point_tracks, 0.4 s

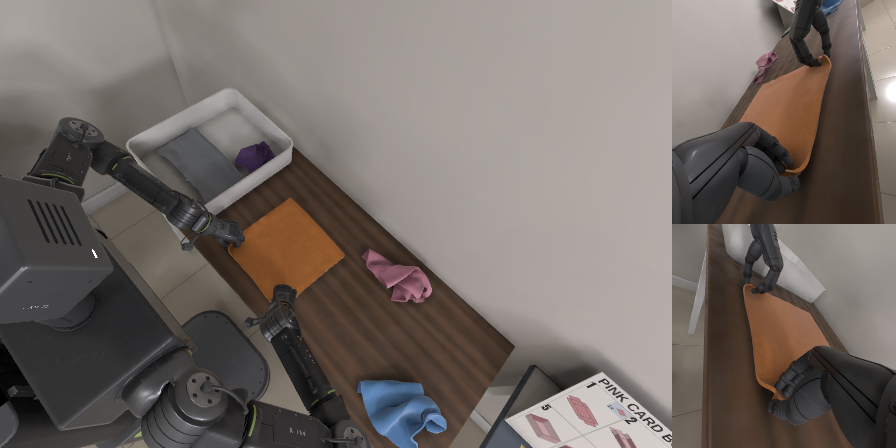R -166 227 1007, -13 44 89, 4 -89 45, 11, tips 13 27 105, 17 50 105, 4 51 105, -11 49 102, -24 50 92. L -324 64 1067, -12 44 89, -99 -3 -12, 11, tips 13 -27 104, 18 -49 105, 3 -50 104, -10 -49 102, -23 -50 92. Base. Camera 1828, 13 -45 -89
0: (277.9, 289.6, 0.901)
1: (277.8, 305.7, 1.000)
2: (279.1, 295.2, 1.014)
3: (0.013, 0.027, 0.105)
4: (0.017, 0.050, 0.105)
5: (0.004, 0.051, 0.105)
6: (-0.011, 0.049, 0.102)
7: (-0.024, 0.050, 0.092)
10: (224.4, 226.9, 0.961)
11: (225.8, 243.6, 1.065)
12: (235.9, 243.8, 1.069)
13: (0.013, -0.027, 0.104)
14: (0.018, -0.049, 0.105)
15: (0.003, -0.050, 0.104)
16: (-0.010, -0.049, 0.102)
17: (-0.023, -0.050, 0.092)
base: (0.000, 0.000, 0.000)

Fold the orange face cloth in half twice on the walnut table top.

0: (278.2, 288.5, 0.904)
1: (278.4, 303.0, 1.006)
2: (279.2, 296.3, 1.015)
3: (0.013, 0.035, 0.104)
4: (0.017, 0.044, 0.105)
5: (0.004, 0.043, 0.105)
6: (-0.011, 0.040, 0.103)
7: (-0.023, 0.041, 0.092)
10: (225.8, 227.0, 0.962)
11: (228.5, 243.8, 1.067)
12: (235.1, 244.0, 1.070)
13: (0.013, -0.034, 0.105)
14: (0.018, -0.044, 0.105)
15: (0.003, -0.044, 0.105)
16: (-0.010, -0.040, 0.103)
17: (-0.023, -0.041, 0.092)
